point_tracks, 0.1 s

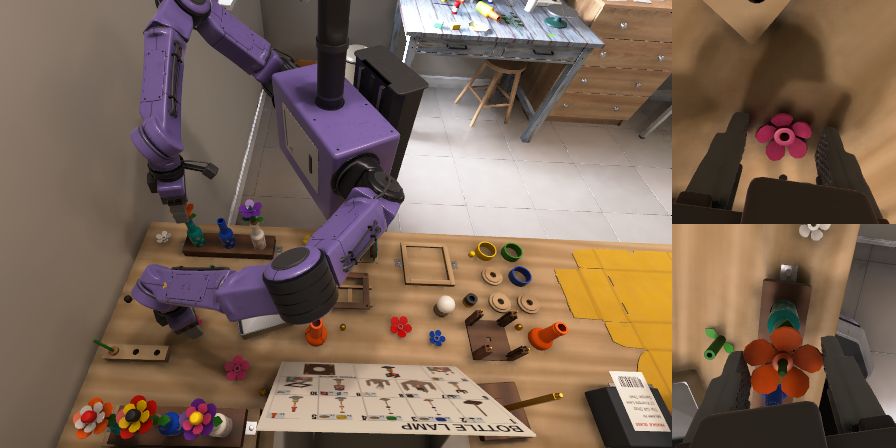R -380 -38 802, -16 60 79, -29 -79 54, 54. L -354 243 802, -6 58 81, -53 -71 47, 52. Base. Camera 833, 5 -58 -81
0: (168.9, 172.6, 0.708)
1: (181.3, 219.3, 0.782)
2: (180.2, 196.2, 0.822)
10: (174.4, 303.2, 0.705)
11: (186.7, 309.5, 0.819)
12: (196.0, 334.4, 0.785)
base: (0.000, 0.000, 0.000)

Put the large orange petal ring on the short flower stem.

0: (168.9, 172.6, 0.708)
1: (181.4, 221.2, 0.779)
2: (180.1, 194.7, 0.825)
10: (174.4, 303.3, 0.705)
11: (187.6, 311.9, 0.816)
12: (195.1, 331.9, 0.789)
